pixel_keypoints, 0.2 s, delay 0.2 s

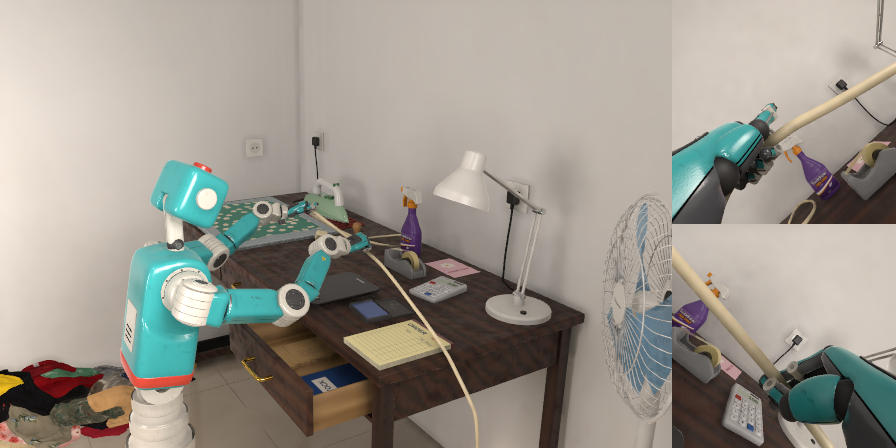R 79 71 1687, 45 51 73, 65 -75 13, 0, tips 22 31 78, 17 33 83, 3 23 80, -7 28 37, -14 28 33. L -60 -19 1891, 80 54 24, -55 83 -2, 0, tips 36 -66 51, 15 -34 49, 3 -33 45, -8 -32 44, -16 -34 45. Camera 832, 0 -96 -28

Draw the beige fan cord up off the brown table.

R509503501526541501530532501t493517491i494486493m498493495r500499501l500500500 L446457504476495503481483503t503501501i500499499m500499500r500500500l497500498
